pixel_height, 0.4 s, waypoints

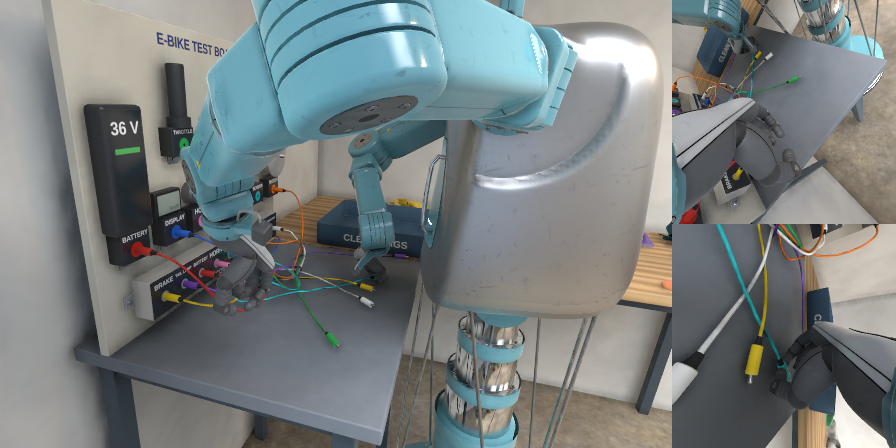R 125 420 887, 47 85 24, -45 0 89, 1, tips 18 35 107, 19 58 107, 6 44 69. L -131 298 491, -26 94 -22, -40 -31 -86, 13, tips 18 -28 106, 18 -66 108, 6 -44 74. Base. Camera 429, 1 30 95, 100 -4 0

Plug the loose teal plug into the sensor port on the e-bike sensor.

R390275035500516500499t501510494i502490495m500500495 L236314130500500500499t500500500i500500500m500500500 B500500500
